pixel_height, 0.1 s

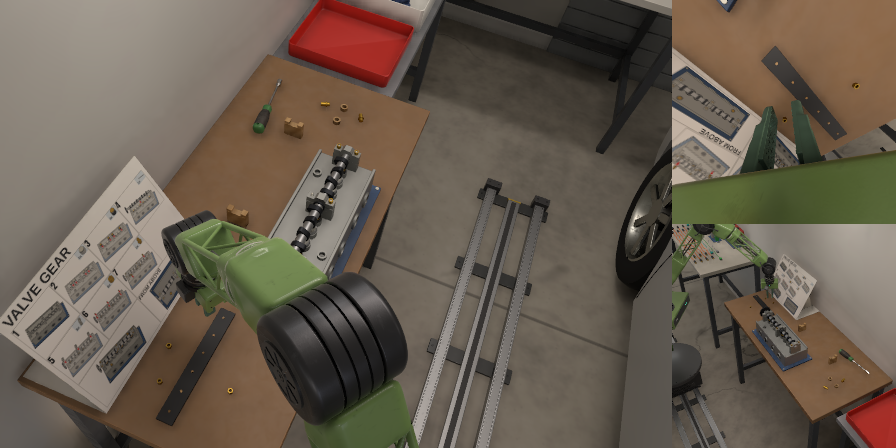R -150 1095 559, 0 100 0, 65 0 -76, 20. Base. Camera 1205, 9 81 58, 99 -11 0

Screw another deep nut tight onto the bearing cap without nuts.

R194321096500466500500 B500500500
